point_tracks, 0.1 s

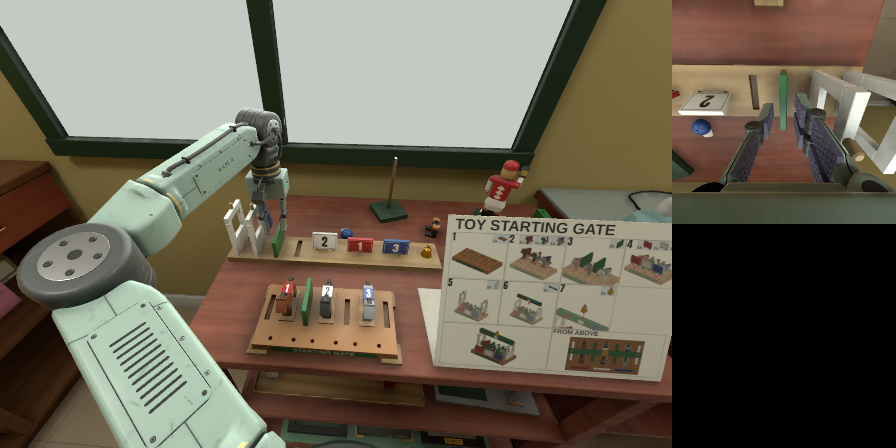R -155 0 693, 0 78 62, -100 -5 5, 26. Base. Camera 530, 0 -78 -62
0: (267.4, 182.2, 0.618)
1: (283.4, 223.5, 0.692)
2: (265.6, 222.7, 0.695)
base: (0.000, 0.000, 0.000)

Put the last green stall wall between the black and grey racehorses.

0: (268.4, 188.2, 0.629)
1: (284.1, 228.4, 0.702)
2: (266.6, 227.5, 0.705)
